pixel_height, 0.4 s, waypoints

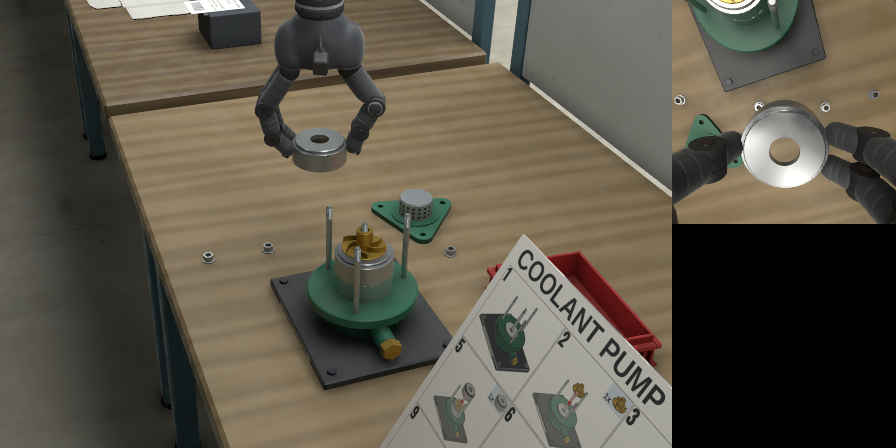R -14 572 1092, 1 100 1, -100 1 3, 64, tips 0 -44 174, 15 42 173, -15 42 174. Base. Camera 752, 1 54 84, 100 -1 0

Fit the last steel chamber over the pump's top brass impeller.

R364192189499500500486t500519496i500486498m500487498 B500500500
